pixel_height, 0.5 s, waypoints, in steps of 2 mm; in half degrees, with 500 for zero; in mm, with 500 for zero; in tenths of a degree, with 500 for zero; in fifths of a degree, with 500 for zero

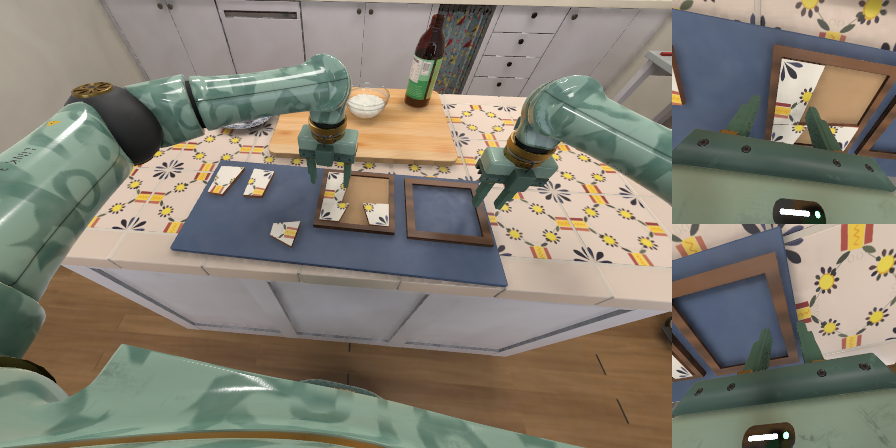R 325 409 351, 0 100 0, 99 0 -12, 36. L -14 408 416, 1 100 0, 98 -1 -19, 64. Base. Head 11 54. Camera 1367, 0 81 58, 100 0 0

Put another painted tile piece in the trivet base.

R487200479 L253173477499495501500 B500500500 E499500
